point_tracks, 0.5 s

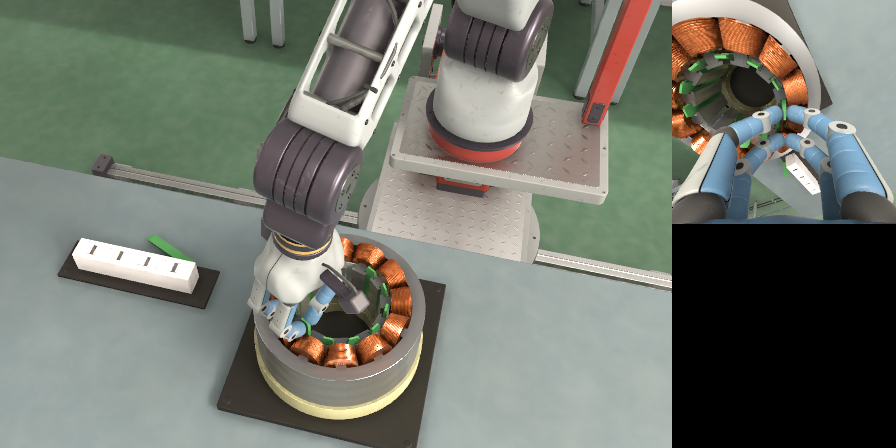R -48 100 836, -10 58 81, -69 54 -48, 3, tips 18 -9 145, 18 11 146, -18 8 146, -18 -6 146. Base. Camera 856, 1 -61 -79
0: (299.4, 252.3, 0.739)
1: (300.5, 303.5, 0.842)
2: (286.2, 315.4, 0.831)
3: (0.018, -0.009, 0.145)
4: (0.018, 0.011, 0.146)
5: (-0.018, 0.008, 0.146)
6: (-0.018, -0.006, 0.146)
base: (0.000, 0.000, 0.000)

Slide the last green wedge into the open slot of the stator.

0: (298.1, 243.4, 0.729)
1: (304.8, 291.9, 0.835)
2: (279.3, 312.9, 0.816)
3: (0.018, -0.019, 0.147)
4: (0.018, 0.021, 0.146)
5: (-0.018, 0.019, 0.146)
6: (-0.018, -0.019, 0.147)
